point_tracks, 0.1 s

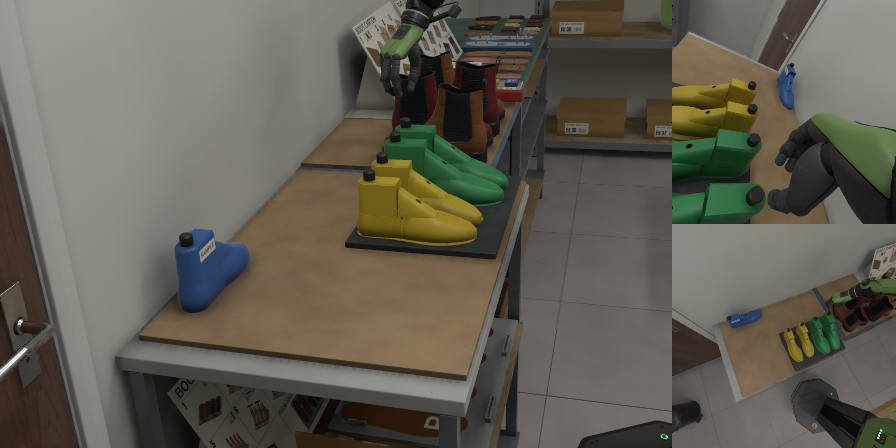R 150 -303 1887, 7 91 40, -73 32 -60, 30, tips 15 24 124, 24 69 125, 6 70 125, -10 40 66. Base. Camera 746, -7 -91 -41
0: (400.4, 33.5, 1.839)
1: (410.0, 84.9, 1.902)
2: (394.6, 89.9, 1.872)
3: (0.015, 0.024, 0.124)
4: (0.024, 0.069, 0.125)
5: (0.006, 0.070, 0.125)
6: (-0.010, 0.040, 0.066)
base: (0.000, 0.000, 0.000)

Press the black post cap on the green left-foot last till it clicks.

0: (399.9, 20.6, 1.828)
1: (409.6, 72.8, 1.891)
2: (394.0, 77.6, 1.861)
3: (0.015, 0.024, 0.125)
6: (-0.010, 0.040, 0.065)
